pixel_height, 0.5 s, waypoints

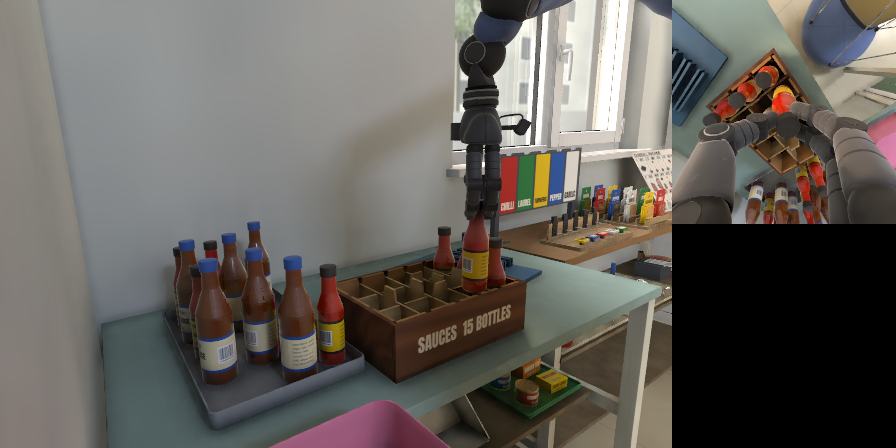R 256 134 732, -1 100 -2, -16 -2 -99, 13, tips 0 -18 175, 15 17 177, -15 19 177. Base. Camera 387, -1 21 98, 100 4 0

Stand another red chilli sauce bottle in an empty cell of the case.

R475242183501500499487t500523489i500483493m500479492 B500500500
